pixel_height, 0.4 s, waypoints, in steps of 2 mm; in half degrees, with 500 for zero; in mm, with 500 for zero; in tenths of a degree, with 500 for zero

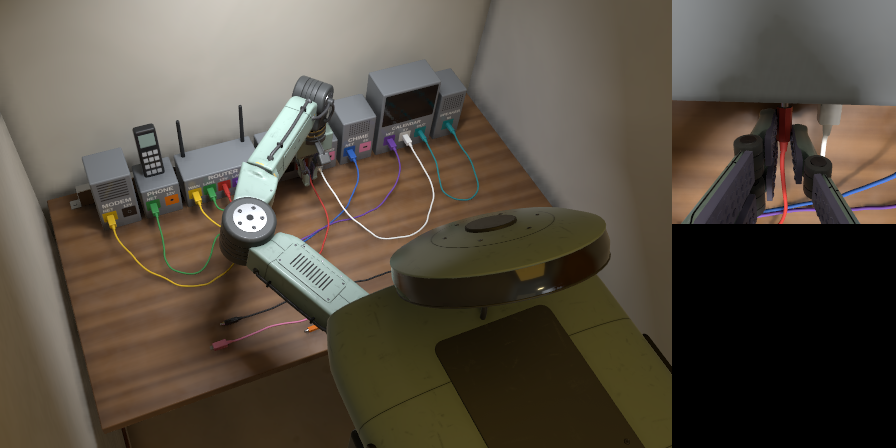R 7 1266 1119, -1 100 3, 91 0 41, 10. Base. Camera 2123, 4 79 61, 100 -6 0

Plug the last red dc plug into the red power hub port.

R306168428500500500490 B500500500
